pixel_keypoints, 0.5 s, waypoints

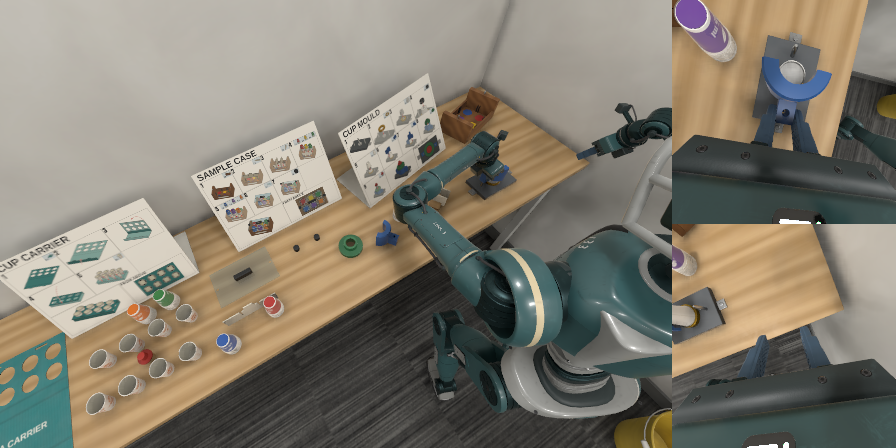R 819 -230 987, -6 13 99, 94 -34 10, 45. L 517 -171 1050, 44 27 86, 49 72 -48, 22. Base. Camera 936, -8 -51 -85

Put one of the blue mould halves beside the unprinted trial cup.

R786370500 L644411526647436529642430519 B500500500
